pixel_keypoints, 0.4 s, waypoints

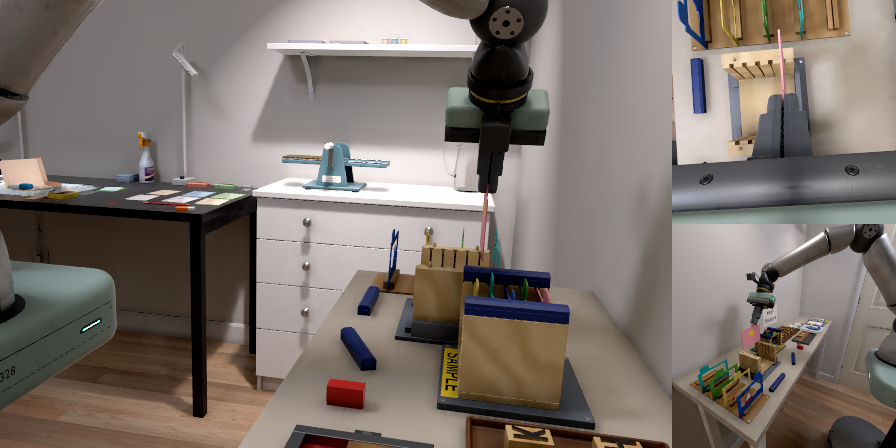R 192 -54 739, 9 73 68, 98 7 -21, 0. Base. Camera 286, 3 -98 -19

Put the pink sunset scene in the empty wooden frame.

R656363513641480510654482512 B500500500
